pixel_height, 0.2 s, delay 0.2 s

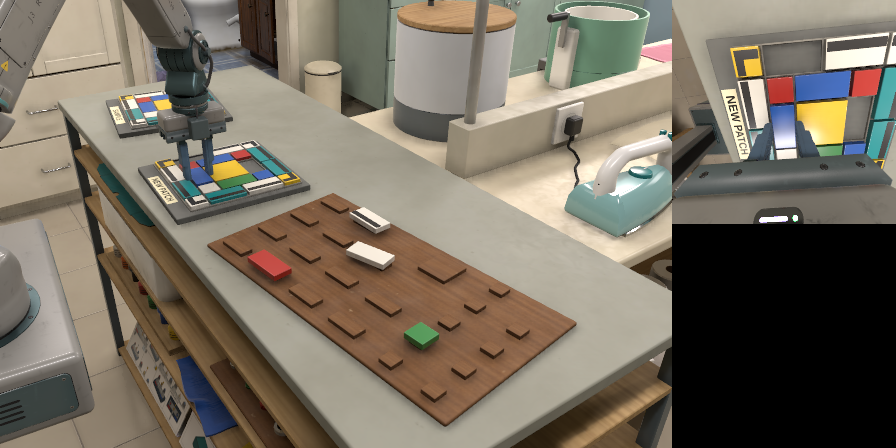R -259 526 1097, 1 100 -1, 86 0 51, 31. Base. Camera 561, 0 51 86, 100 0 0

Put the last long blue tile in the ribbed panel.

R197170033500500500512 B500500500
